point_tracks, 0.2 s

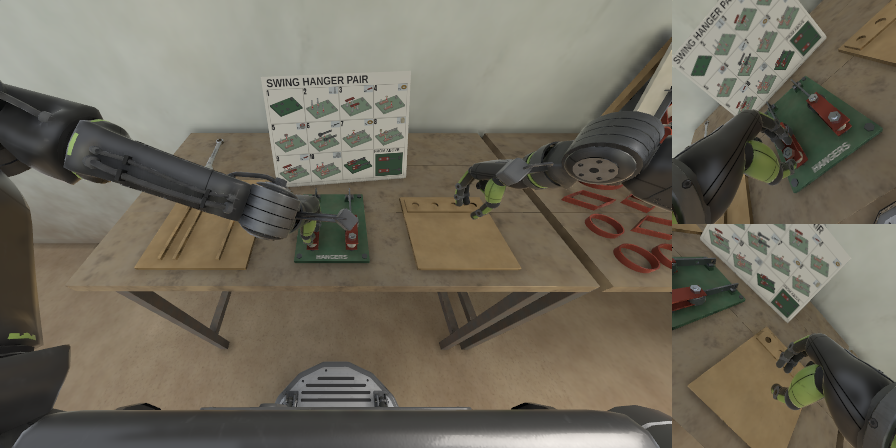R 286 -37 479, 1 65 76, -25 -74 63, 24, tips 15 27 124, 24 66 125, 6 66 125, -10 40 66, -21 39 59. L -57 22 513, 1 61 79, -13 78 -61, 23, tips 15 -28 124, 24 -66 125, 6 -66 125, -10 -40 66, -21 -39 60. Base. Head 0 50. Camera 463, 0 -64 -77
0: (499.7, 157.0, 0.388)
1: (475.5, 213.2, 0.466)
2: (462.5, 198.9, 0.493)
3: (0.015, 0.027, 0.124)
4: (0.024, 0.066, 0.125)
5: (0.006, 0.066, 0.125)
6: (-0.010, 0.040, 0.066)
7: (-0.021, 0.039, 0.059)
10: (303.7, 195.4, 0.418)
11: (308.2, 240.3, 0.500)
12: (311.8, 225.2, 0.526)
13: (0.015, -0.028, 0.124)
14: (0.024, -0.066, 0.125)
15: (0.006, -0.066, 0.125)
16: (-0.010, -0.040, 0.066)
17: (-0.021, -0.039, 0.060)
base: (0.000, 0.000, 0.000)
head: (-0.001, 0.871)

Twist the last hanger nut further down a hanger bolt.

0: (500.0, 156.9, 0.388)
1: (475.6, 213.1, 0.466)
2: (462.6, 198.9, 0.493)
5: (0.007, 0.067, 0.125)
6: (-0.010, 0.041, 0.066)
7: (-0.022, 0.039, 0.059)
10: (306.6, 195.1, 0.420)
11: (313.1, 239.8, 0.502)
12: (308.8, 225.3, 0.527)
13: (0.014, -0.029, 0.124)
15: (0.006, -0.066, 0.126)
17: (-0.021, -0.039, 0.059)
